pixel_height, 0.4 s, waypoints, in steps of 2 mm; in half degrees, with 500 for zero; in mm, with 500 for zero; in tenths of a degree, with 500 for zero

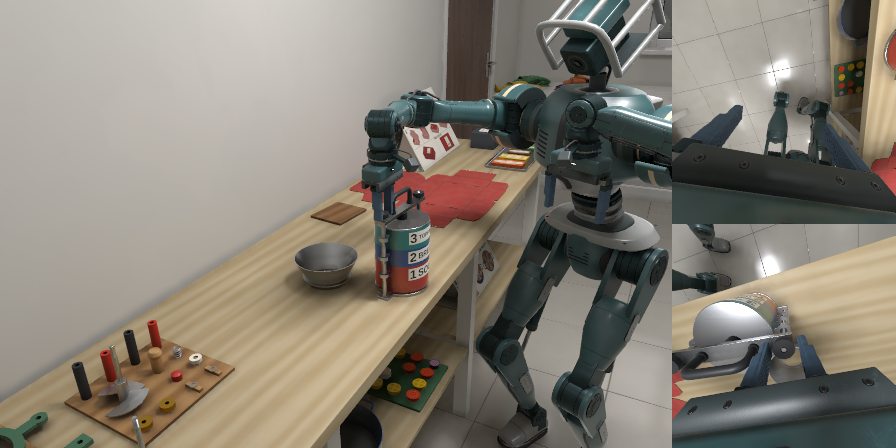R 85 493 1177, 0 100 1, -56 1 -83, 37. L 481 465 1077, 0 100 0, -55 0 83, 110. Base. Camera 1526, -2 40 92, 100 5 0

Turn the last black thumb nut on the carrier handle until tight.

R382211517500452500487 L572208531 B500500500
